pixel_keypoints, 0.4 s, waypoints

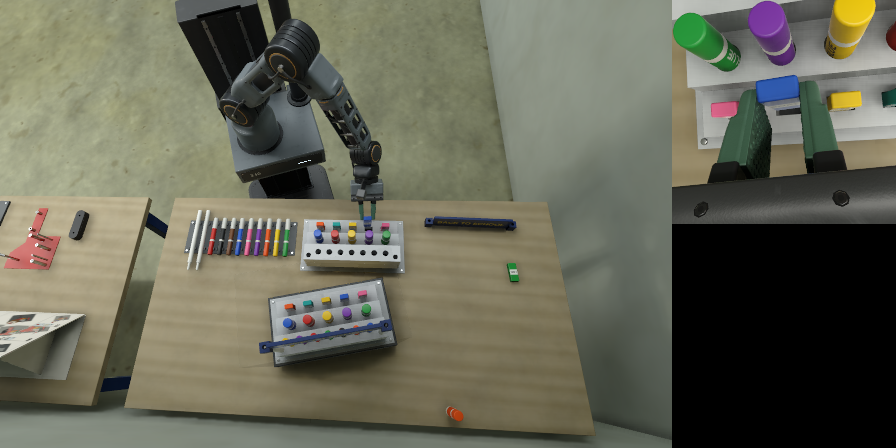R 96 -30 1045, 6 93 37, -100 4 6, 23. Base. Camera 1934, -6 -37 -92

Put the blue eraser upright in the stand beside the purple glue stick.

R533433531535488528529488527 B500500500
